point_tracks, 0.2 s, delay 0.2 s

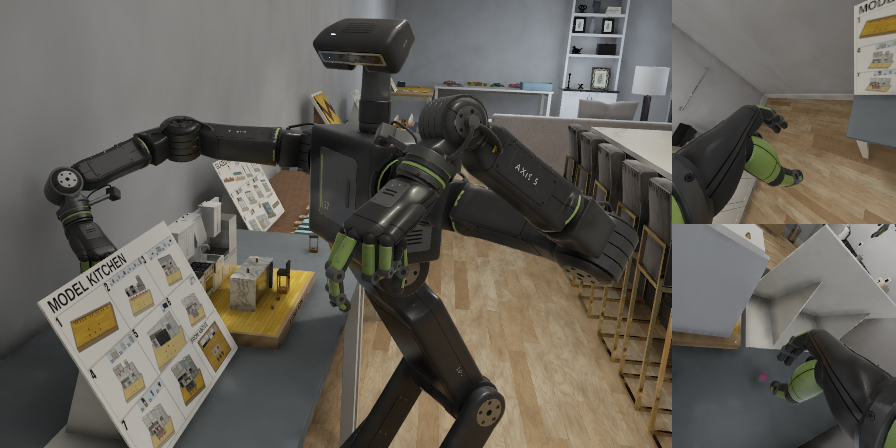R -472 130 1316, -5 96 27, 77 21 -60, 33, tips 15 23 125, 24 71 125, 6 71 126, -10 40 66, -22 39 60. L 40 80 777, -3 96 28, 81 -14 57, 71, tips 15 -3 125, 24 -90 125, 6 -90 126, -10 -40 66, -22 -39 60. Base. Camera 598, 4 -96 -28
0: (99.6, 230.5, 1.284)
1: (95.4, 283.7, 1.333)
2: (109.9, 290.7, 1.300)
3: (0.015, 0.023, 0.125)
4: (0.024, 0.071, 0.125)
5: (0.006, 0.071, 0.126)
6: (-0.010, 0.040, 0.066)
7: (-0.022, 0.039, 0.060)
10: (373.0, 192.0, 0.743)
11: (397.1, 281.9, 0.803)
12: (337.7, 297.4, 0.751)
13: (0.015, -0.003, 0.125)
14: (0.024, -0.090, 0.125)
15: (0.006, -0.090, 0.126)
16: (-0.010, -0.040, 0.066)
17: (-0.022, -0.039, 0.060)
base: (0.000, 0.000, 0.000)

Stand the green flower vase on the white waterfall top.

0: (100.8, 250.8, 1.295)
1: (96.6, 302.8, 1.344)
2: (111.1, 310.2, 1.312)
4: (0.024, 0.070, 0.125)
5: (0.007, 0.071, 0.125)
6: (-0.010, 0.040, 0.067)
7: (-0.021, 0.039, 0.059)
10: (373.0, 192.1, 0.743)
11: (397.4, 282.0, 0.803)
12: (337.6, 297.6, 0.750)
13: (0.015, -0.004, 0.125)
15: (0.006, -0.091, 0.125)
16: (-0.010, -0.040, 0.065)
17: (-0.021, -0.039, 0.060)
